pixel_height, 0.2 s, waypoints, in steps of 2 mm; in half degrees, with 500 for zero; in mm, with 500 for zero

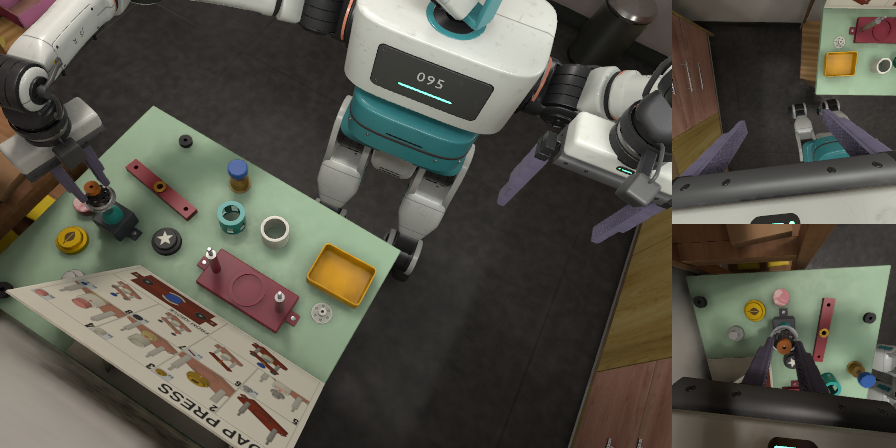R -342 745 393, 0 100 0, 67 0 75, 34. L 367 539 281, 0 100 0, -93 0 37, 128. Camera 1758, 11 90 42, 99 -12 0

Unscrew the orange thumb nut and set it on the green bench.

R089185507500500500466 L552212610
